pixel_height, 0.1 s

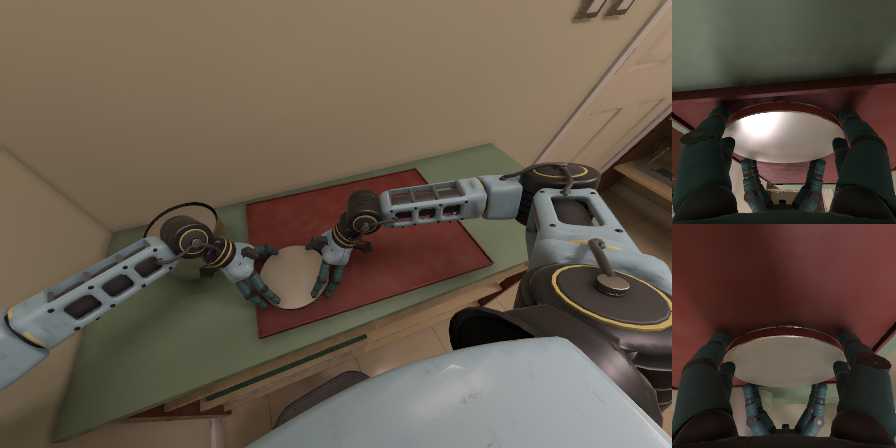R -45 537 283, -45 89 -8, 18 0 -98, 112, tips 18 -66 131, 19 66 131, -19 66 131, -19 -66 131. L -166 536 260, 45 89 8, -19 0 98, 112, tips 19 66 131, 19 -66 131, -19 -65 131, -19 65 131. Base. Camera 566, 0 78 62, 100 0 0

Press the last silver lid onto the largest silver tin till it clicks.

R314268030t500500500i500500500m500500500r500500500 L272275030i500500500m500500500r500500500 B500500500
